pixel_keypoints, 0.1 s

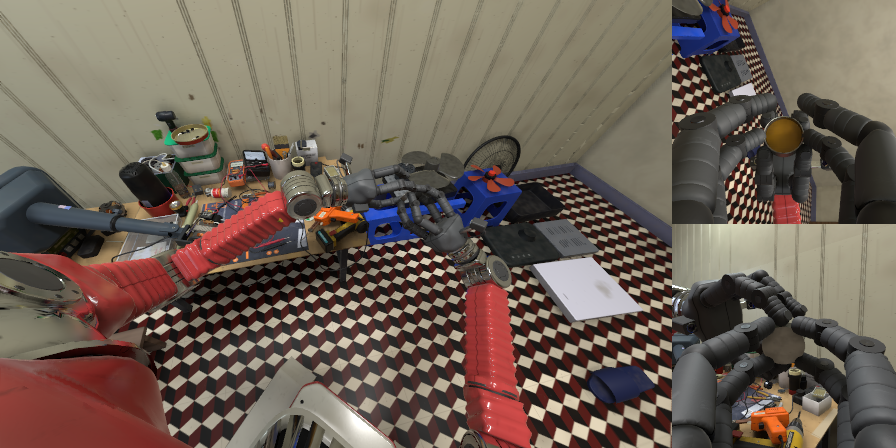R 171 -62 510, -67 -74 5, 68 -59 42, 13, tips 19 -15 145, 18 14 145, -18 17 146, -18 -17 145. L 153 -85 514, 93 -12 33, 28 -32 -90, 16, tips 19 18 145, 18 -14 143, -18 -24 146, -18 25 147. Camera 956, 0 -63 -77

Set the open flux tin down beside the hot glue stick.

R610516500572462505576454494t499505498i504491497m504489496r504513495 L518449501571436489560451511t500504502i500491503m500502500r500497500
